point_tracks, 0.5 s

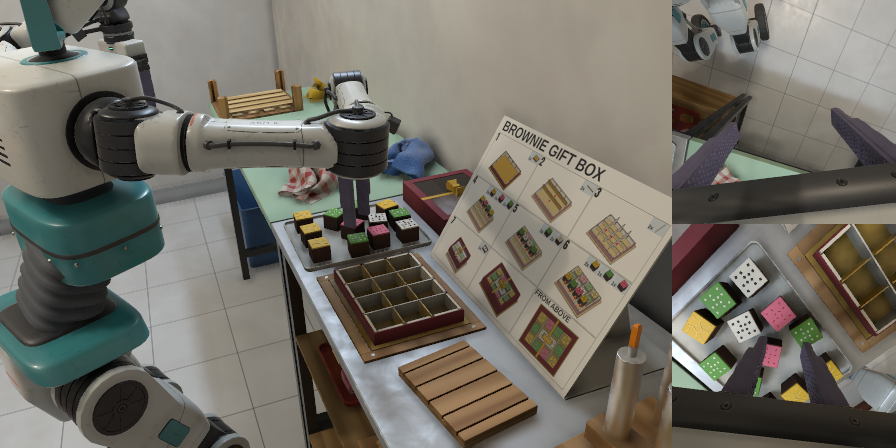R 42 -19 1206, 8 89 46, -51 43 -74, 47. L -464 -260 1391, 8 88 46, -72 -27 64, 128. Base. Camera 620, -8 -88 -47
0: (351.9, 158.4, 1.151)
1: (363.8, 207.0, 1.231)
2: (347.7, 220.9, 1.181)
10: (123.7, 59.8, 1.335)
11: (120.7, 107.1, 1.438)
12: (152.8, 116.6, 1.344)
base: (0.000, 0.000, 0.000)

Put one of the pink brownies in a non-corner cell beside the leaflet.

0: (347.0, 153.7, 1.181)
1: (359.4, 201.3, 1.261)
2: (341.9, 214.5, 1.213)
10: (124.2, 59.8, 1.335)
11: (120.9, 107.0, 1.438)
12: (153.2, 116.8, 1.344)
